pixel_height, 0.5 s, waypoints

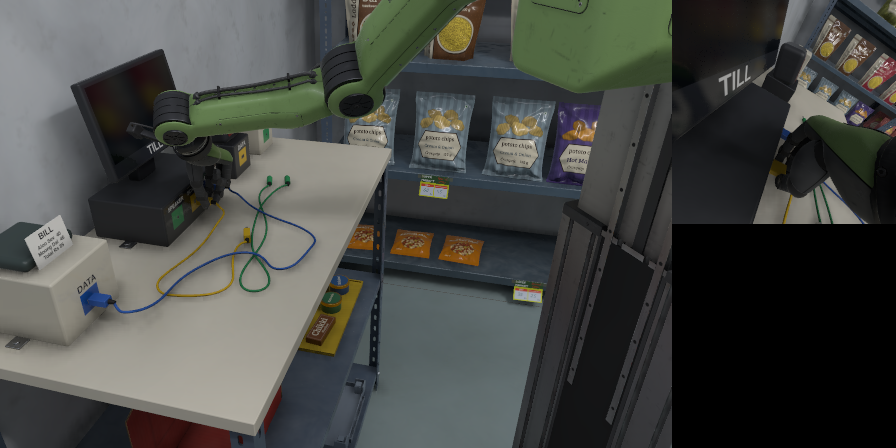R -246 492 976, -6 100 1, 34 2 94, 10, tips 12 34 124, 24 60 125, 5 56 126, -10 42 56. Base. Camera 539, 0 49 87, 100 0 0

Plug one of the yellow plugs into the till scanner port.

R199196051498499503490t505518494i499491497m500489495r500500500 B500500500
